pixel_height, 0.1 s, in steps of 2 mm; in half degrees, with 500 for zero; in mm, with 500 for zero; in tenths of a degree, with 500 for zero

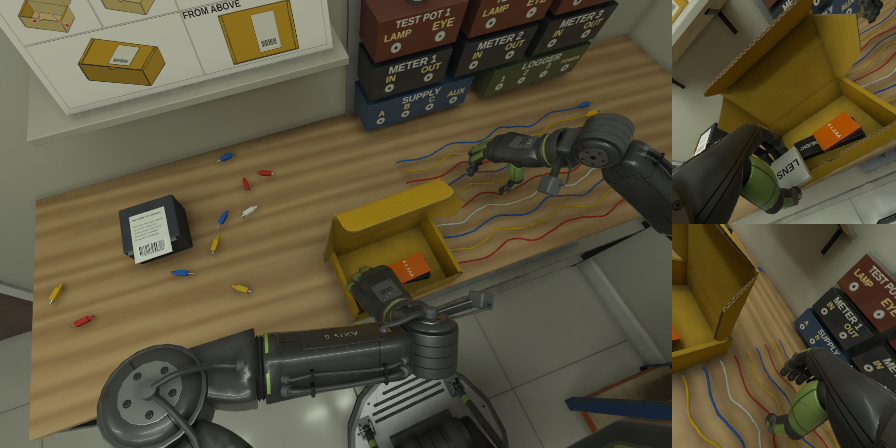R 314 617 396, 1 100 0, -75 1 66, 57, tips 15 10 124, 21 83 125, 4 83 125, -12 84 122, -28 86 109. L 75 630 146, -1 100 -1, 42 0 -91, 47, tips 15 -14 124, 21 -76 125, 4 -76 125, -13 -74 122, -28 -74 109. Base. Camera 1539, -1 90 43, 100 1 0

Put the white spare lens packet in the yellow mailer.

R487178461500500500499t500501500i500500500m500500500r500499500l500500500 L390294454500505499485t500482497i501510499m500504500r500504499l500500500 B500500500
